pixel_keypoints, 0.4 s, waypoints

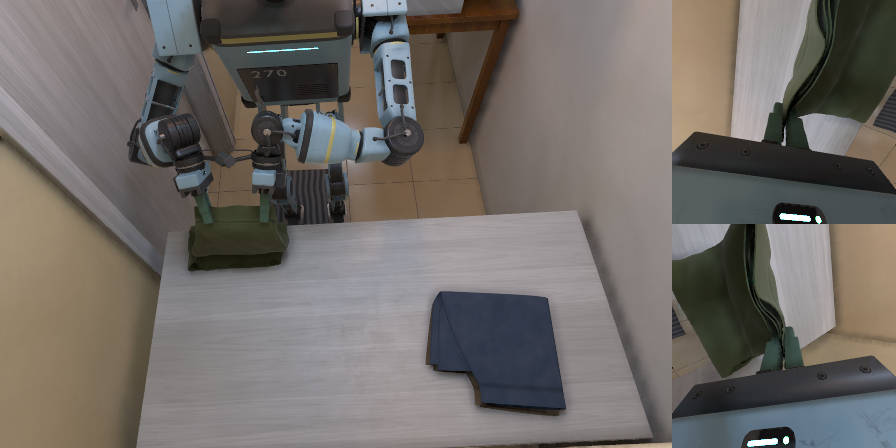R -305 -16 1065, 20 90 38, 1 38 -92, 5. L -169 -19 1061, -9 92 38, -2 -38 93, 7. Base. Camera 1153, -3 -46 -89

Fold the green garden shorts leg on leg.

R360448518378510526376515533 L433443517432504531431515527 B499500500
